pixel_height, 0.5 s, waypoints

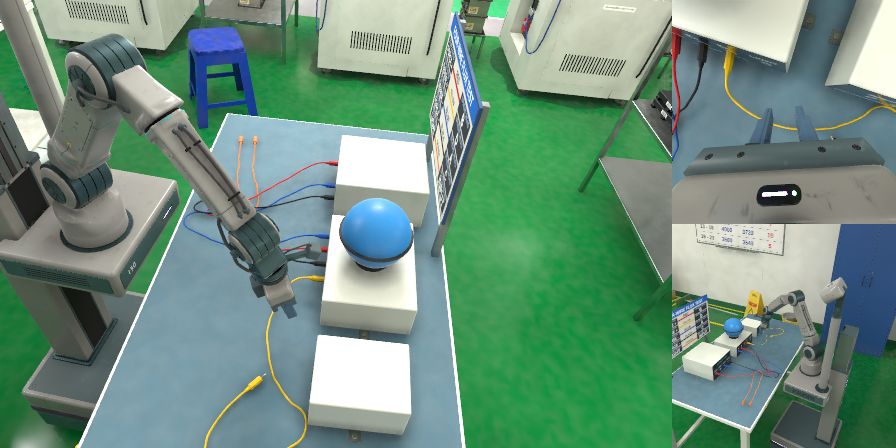R -36 812 574, 26 96 8, 30 0 -95, 32. Base. Camera 904, 5 71 71, 100 -7 0

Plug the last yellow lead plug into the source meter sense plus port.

R253365069501446497500 B500500500
